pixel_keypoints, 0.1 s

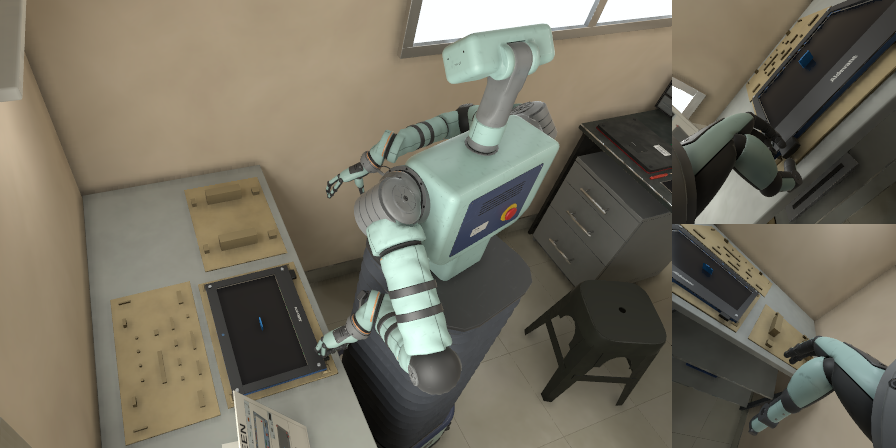R 30 -84 1460, -12 67 73, -99 -3 -14, 81, tips 13 -10 103, 18 89 104, 3 89 106. L -11 327 1281, -10 67 73, 93 -20 31, 11, tips 14 -23 90, 14 -57 95, 6 -37 62. Base. Camera 2005, 9 -67 -73

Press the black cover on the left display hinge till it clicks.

R515409500526456500492454500t500500500i500500500m501499501 L498632493501667494487674493t500505500i499495500m500500500 B500500500
